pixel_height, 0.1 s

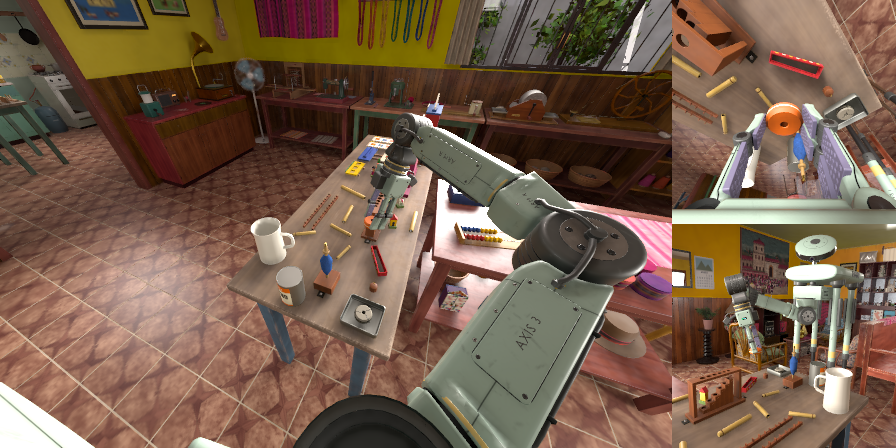R 109 407 503, -27 96 -10, 37 0 -93, 45. Base. Camera 585, 0 65 76, 100 0 0

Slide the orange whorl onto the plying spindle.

R361216205499470501491 B500500500
